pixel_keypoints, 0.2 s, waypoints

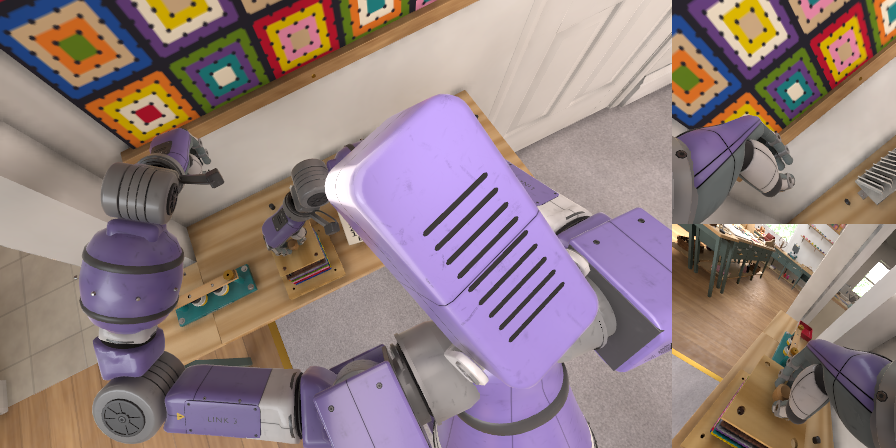R -100 48 817, 16 33 93, -91 42 0, 17, tips 14 29 124, 24 61 125, 6 63 125, -10 43 56. L -242 -103 644, 9 18 98, 34 92 -20, 11, tips 14 -34 124, 23 -60 125, 7 -60 125, -10 -40 66. Base. Camera 926, -16 -33 -93

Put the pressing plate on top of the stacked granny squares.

R440505503460526502452532502t501509498i499495499m500497499r500500500 L331374500370424501365405499t500500500i500500500m500501500r500499499 B500500500
